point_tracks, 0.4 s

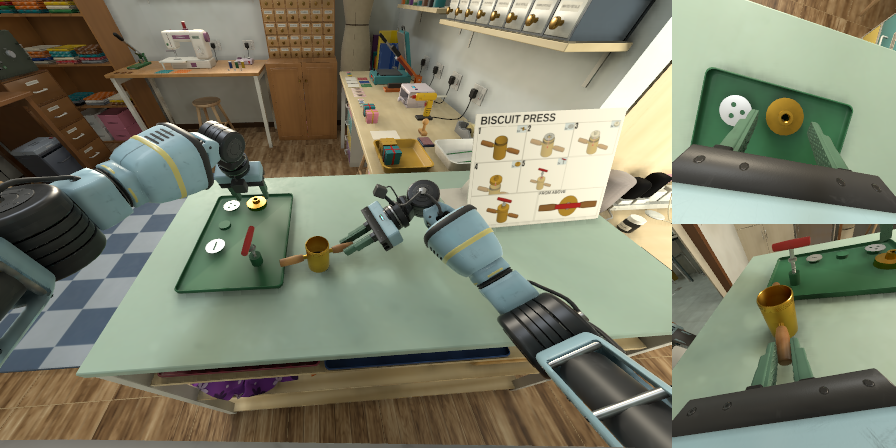R 27 54 548, -83 53 16, -31 -68 66, 19. L -251 -87 671, -2 43 90, 100 -8 6, 69. Base. Camera 471, 0 -70 -71
0: (388.9, 218.8, 0.529)
1: (349.0, 251.0, 0.535)
2: (343.6, 239.2, 0.561)
10: (236.3, 168.0, 0.563)
11: (266.4, 193.1, 0.674)
12: (236.1, 195.1, 0.668)
base: (0.000, 0.000, 0.000)

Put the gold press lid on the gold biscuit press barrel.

0: (388.9, 218.9, 0.530)
1: (348.1, 249.3, 0.540)
2: (344.4, 241.1, 0.557)
10: (241.3, 176.3, 0.589)
11: (269.4, 199.1, 0.700)
12: (240.3, 201.1, 0.694)
